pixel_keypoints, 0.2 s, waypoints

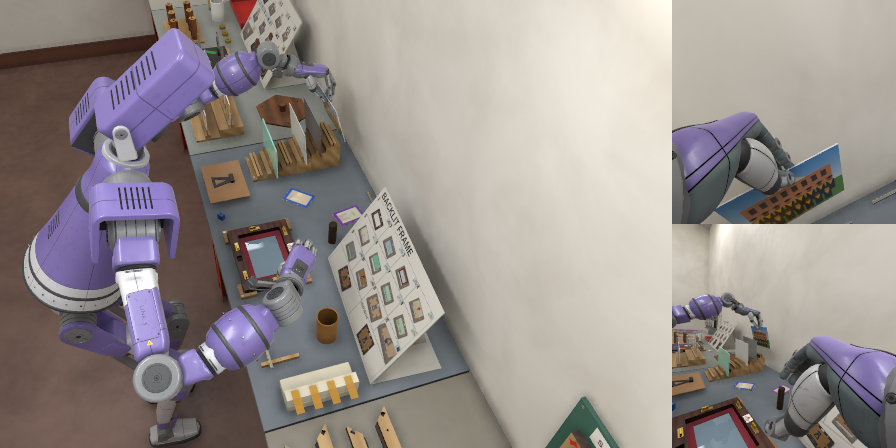R -115 85 1511, -24 2 97, 56 -81 15, 54, tips 15 12 124, 21 81 126, 4 81 125, -12 81 122. L -26 -392 1886, 39 74 54, -90 43 6, 0, tips 15 -39 124, 22 -51 126, 4 -51 124, -12 -49 121. Base. Camera 1388, 4 -68 -73

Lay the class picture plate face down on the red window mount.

R462555508444547507456521500t500510500i500488500m500488500r500488500 L467269485486322477491316475t502480492i498513495m500504498r501503499 B500500500
